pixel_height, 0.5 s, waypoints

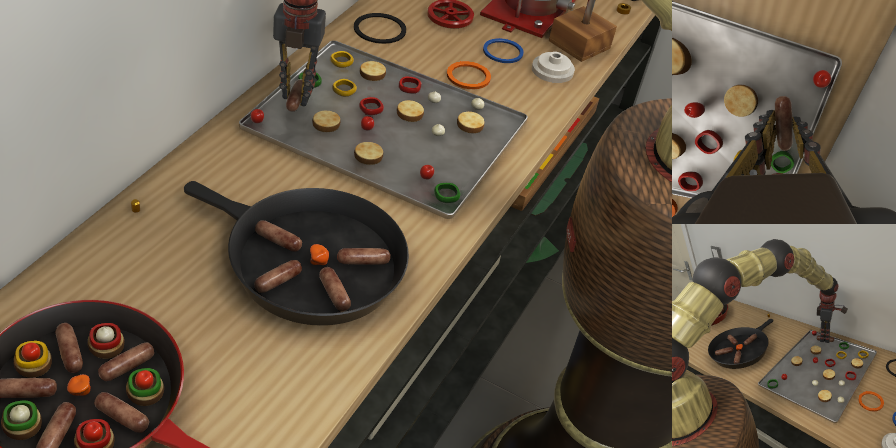R 5 1178 1637, 1 100 -1, -98 1 20, 27. Base. Camera 1226, 5 68 73, 100 -7 0

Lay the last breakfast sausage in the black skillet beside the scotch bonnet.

R304093096500501500496 B500500500
